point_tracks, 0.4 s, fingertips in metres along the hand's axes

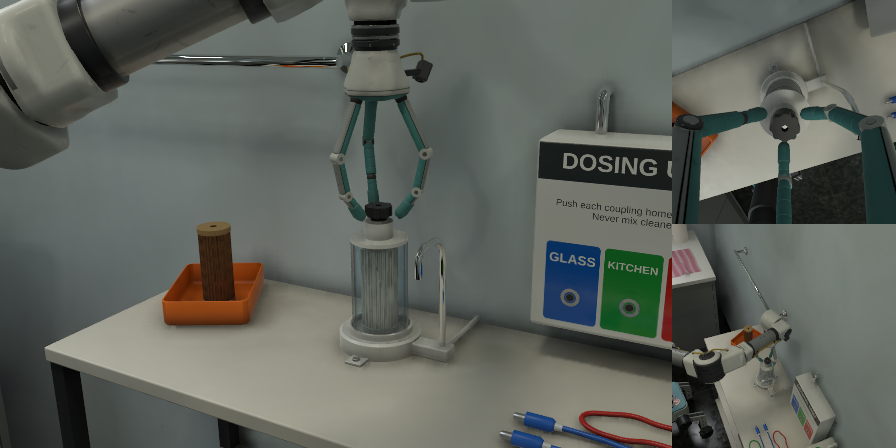R 55 -21 984, 3 96 28, 13 28 -95, 46, tips 0 -30 199, 25 15 199, -25 14 199. Base. Camera 456, -3 -96 -28
0: (375.7, 115.1, 0.950)
1: (372.7, 200.5, 1.016)
2: (382.2, 213.3, 0.953)
3 thumb: (0.000, -0.030, 0.199)
4 index: (0.025, 0.015, 0.199)
5 middle: (-0.025, 0.014, 0.199)
base: (0.000, 0.000, 0.000)

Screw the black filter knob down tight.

0: (376.3, 115.2, 0.950)
1: (354.1, 205.1, 0.996)
2: (401.9, 208.4, 0.973)
